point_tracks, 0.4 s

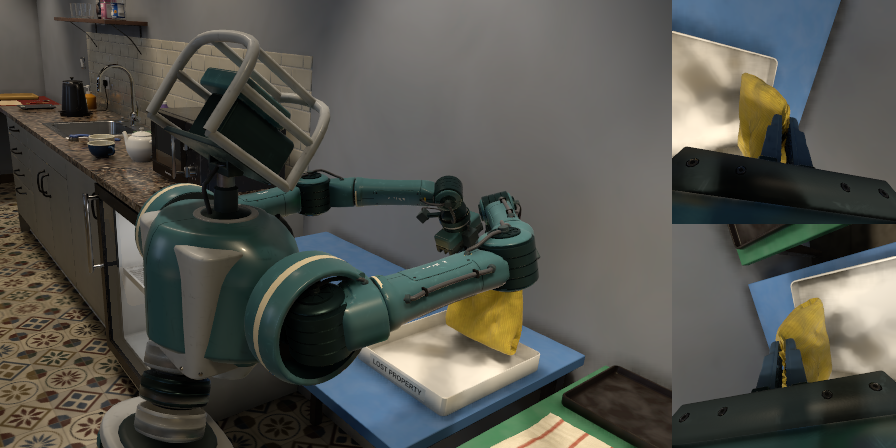R 389 129 1297, 32 77 56, -73 58 -38, 7. L 310 94 1397, 32 77 56, 72 -58 39, 7. Base. Camera 1507, 5 -95 -31
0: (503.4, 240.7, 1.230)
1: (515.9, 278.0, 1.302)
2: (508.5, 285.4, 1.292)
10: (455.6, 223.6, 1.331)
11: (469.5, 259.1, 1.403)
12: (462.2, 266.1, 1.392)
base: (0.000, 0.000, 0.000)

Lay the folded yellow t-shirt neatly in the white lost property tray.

0: (500.7, 244.5, 1.228)
1: (513.2, 281.8, 1.300)
2: (506.2, 288.7, 1.291)
10: (452.7, 227.7, 1.328)
11: (466.7, 263.1, 1.400)
12: (459.9, 269.6, 1.390)
